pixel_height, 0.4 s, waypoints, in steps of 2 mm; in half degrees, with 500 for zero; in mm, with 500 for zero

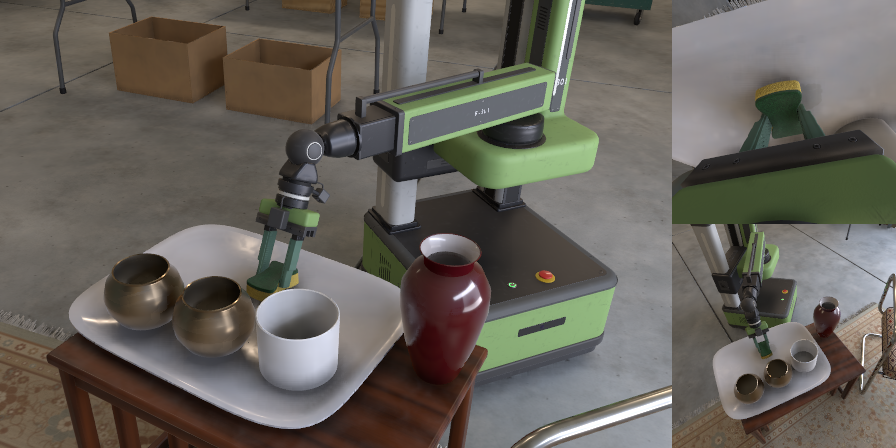R -109 774 1102, -23 89 -39, 86 0 -52, 44. Camera 1253, 1 51 86, 100 -2 0

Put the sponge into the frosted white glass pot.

R272278237504500498497
